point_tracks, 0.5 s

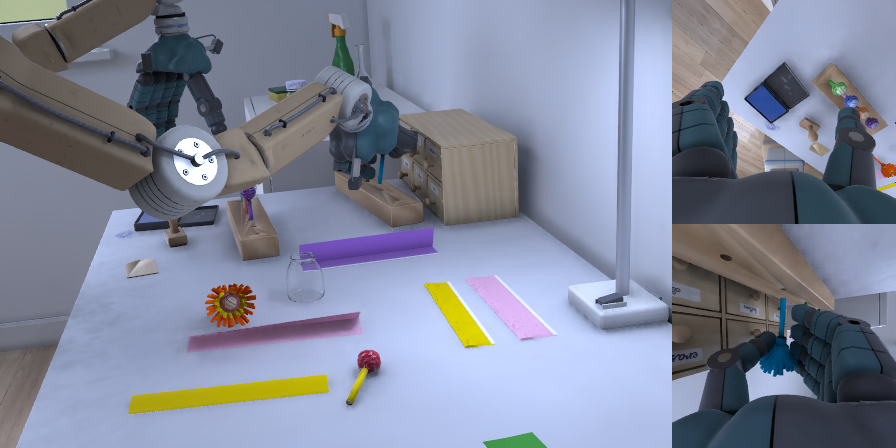R 81 -136 1536, 28 22 94, -95 -4 29, 19, tips 0 -24 180, 43 20 184, 14 20 184, -14 20 184, -43 20 184. L -276 -166 1563, 8 96 29, 80 11 -59, 156, tips 0 97 180, 43 -93 183, 14 -93 183, -14 -93 183, -43 -93 183. Camera 428, -8 -95 -29
0: (363.3, 126.1, 1.423)
1: (390.3, 147.8, 1.530)
2: (369.3, 147.4, 1.541)
3: (0.000, -0.024, 0.180)
4: (0.043, 0.020, 0.184)
5: (0.014, 0.020, 0.184)
6: (-0.014, 0.020, 0.184)
7: (-0.043, 0.020, 0.184)
10: (176.0, 66.1, 1.529)
11: (219.1, 134.7, 1.511)
12: (152.0, 129.9, 1.615)
13: (0.000, 0.097, 0.180)
14: (0.043, -0.093, 0.183)
15: (0.014, -0.093, 0.183)
16: (-0.014, -0.093, 0.183)
17: (-0.043, -0.093, 0.183)

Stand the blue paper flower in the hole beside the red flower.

0: (364.5, 130.5, 1.424)
1: (390.6, 148.4, 1.532)
2: (371.0, 147.8, 1.543)
3: (0.000, -0.022, 0.180)
4: (0.043, 0.020, 0.183)
5: (0.014, 0.020, 0.183)
10: (176.1, 66.2, 1.529)
11: (219.1, 134.8, 1.511)
12: (152.0, 129.9, 1.615)
